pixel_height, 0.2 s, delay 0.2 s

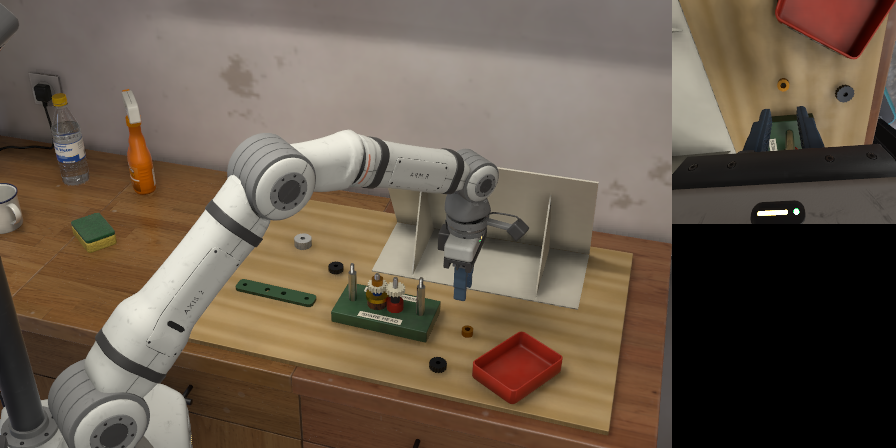R 197 963 1256, 0 100 0, -36 0 -93, 30. Base. Camera 1077, -1 55 83, 100 2 0

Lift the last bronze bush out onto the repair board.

R417262148500500500503 B500500500
